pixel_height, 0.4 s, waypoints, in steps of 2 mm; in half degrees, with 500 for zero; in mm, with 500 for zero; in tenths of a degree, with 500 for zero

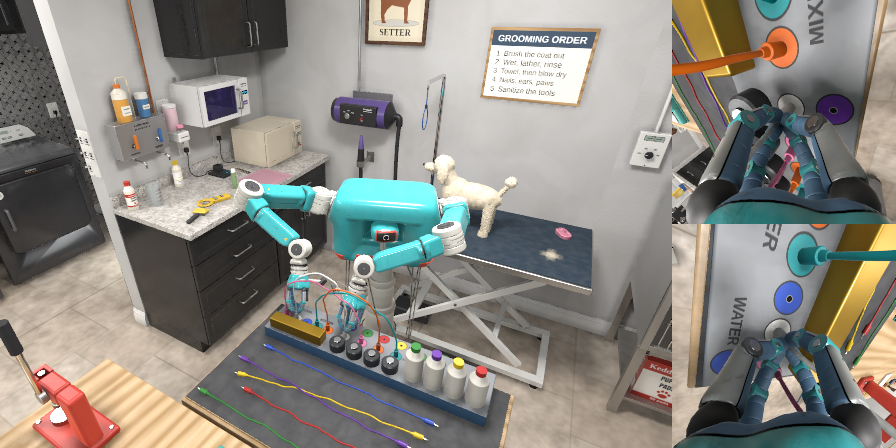R -144 935 1075, -6 89 -45, -79 -32 -53, 0, tips 0 -3 121, 10 0 123, 0 10 123, -6 0 123. L 27 934 982, -27 90 -35, -15 32 94, 1, tips 0 4 122, 10 0 123, 0 -10 124, -6 0 123. Base. Camera 1923, 0 48 88, 100 1 0

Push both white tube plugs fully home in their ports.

R296310491502500499499t500518487i469500476m500469475r530500475 L345327493500500499499t500483488i472500480m500528480r526500480 B500500500
